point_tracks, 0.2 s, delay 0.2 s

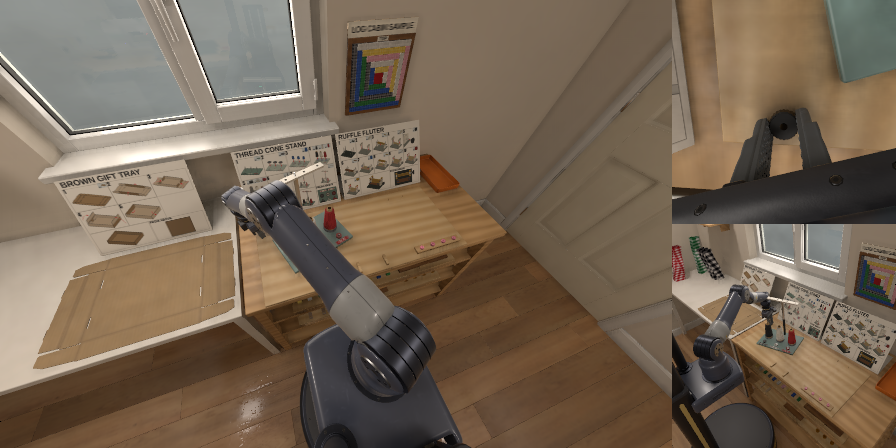R -315 38 939, 10 55 83, 60 63 -49, 25. Base. Camera 1533, 0 -63 -78
0: (247.6, 215.4, 0.839)
1: (257.5, 228.5, 0.950)
2: (262.1, 235.5, 0.928)
base: (0.000, 0.000, 0.000)

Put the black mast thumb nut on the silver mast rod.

0: (243.7, 207.0, 0.802)
1: (254.9, 222.5, 0.910)
2: (258.6, 227.9, 0.893)
